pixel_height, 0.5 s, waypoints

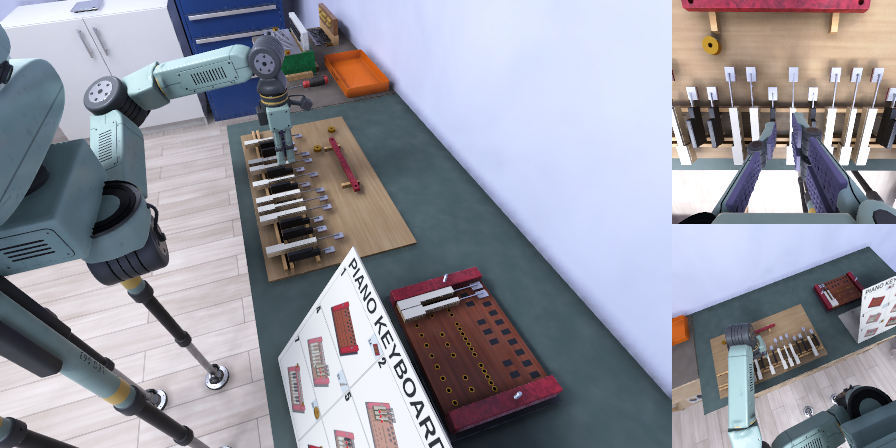R -157 538 759, 0 100 0, 28 0 -96, 19. Base. Camera 641, -3 73 68, 100 4 0

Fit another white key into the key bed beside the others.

R268142091500500500500 B500500500
